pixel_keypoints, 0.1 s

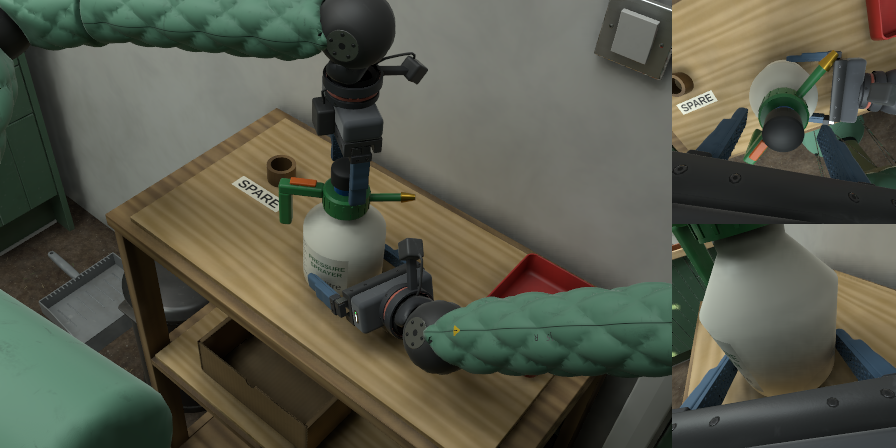R 22 61 1088, -49 -36 79, 86 -34 38, 107. L 15 -66 991, -3 72 70, 25 68 -69, 80. Camera 847, 3 -72 -70

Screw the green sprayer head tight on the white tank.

R562619500478584502549540499 L514306500535453508486393493
